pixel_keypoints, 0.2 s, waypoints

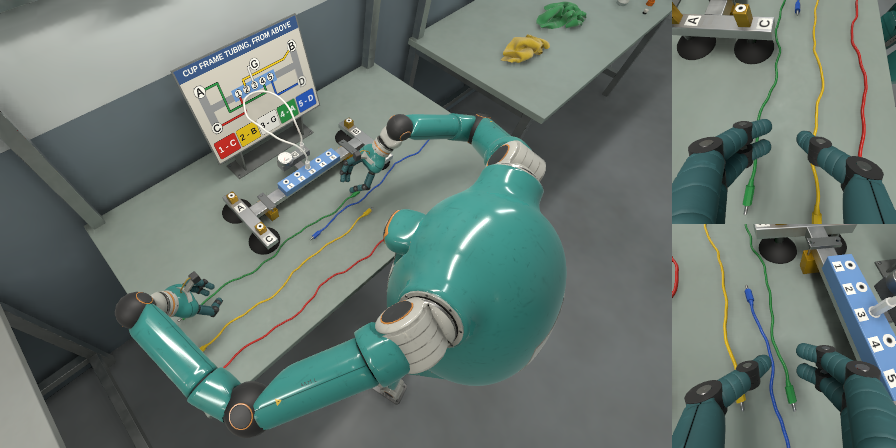R 43 -126 1174, -56 59 59, -49 -80 33, 25, tips 0 -21 146, 12 20 146, -12 20 146. L -319 184 975, 34 5 94, 72 63 -30, 25, tips 0 21 146, 12 -20 147, -12 -20 146. Base. Camera 1040, 1 -53 -85

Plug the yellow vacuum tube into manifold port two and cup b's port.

R539404494523453502515439502t500499500i500500500m500501501 L333639479371645481359623484t500500500i500500500m500500500 B500500500
